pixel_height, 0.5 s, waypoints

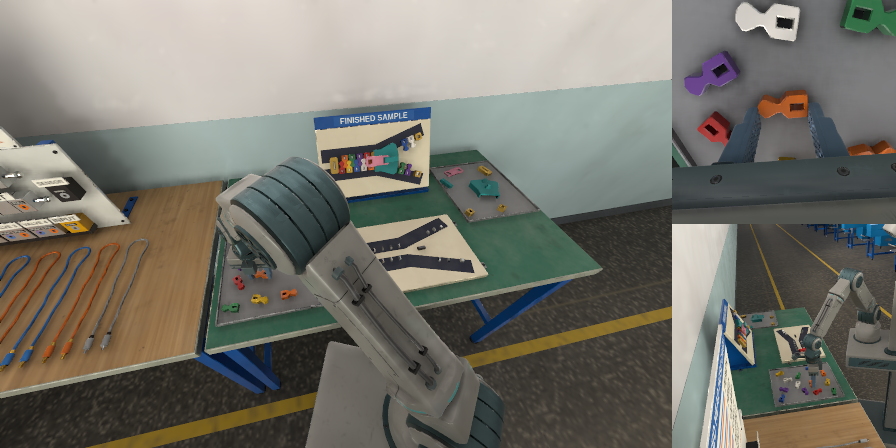R -225 644 365, 0 100 0, 100 0 3, 44. Base. Head 12 49. Camera 669, 0 75 66, 100 0 0

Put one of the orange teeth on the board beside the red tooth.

R258271037499500501490 B500500500
